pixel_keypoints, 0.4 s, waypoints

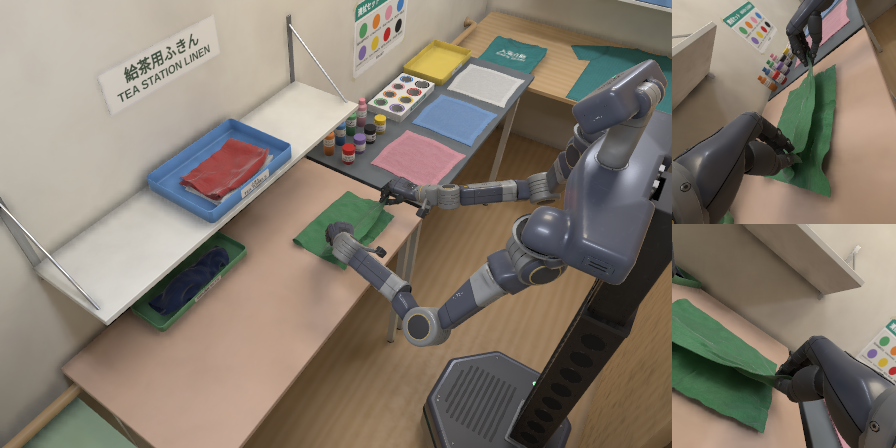R 164 -79 1760, -50 38 78, -69 -72 -9, 0, tips 15 40 124, 20 52 126, 4 49 126, -13 47 122, -28 49 109. L 14 65 1626, -21 45 87, -8 88 -47, 0, tips 15 -40 126, 24 -53 126, 4 -54 126, -13 -46 121, -27 -49 109. Base. Camera 1279, 0 -69 -72

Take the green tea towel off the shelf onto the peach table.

R570446501550470501546464501t503528487i500482492m501492495r500501500l500500500 L513504499506539496507530497t504467484i496517492m501510495r500500500l500500500 B500500500
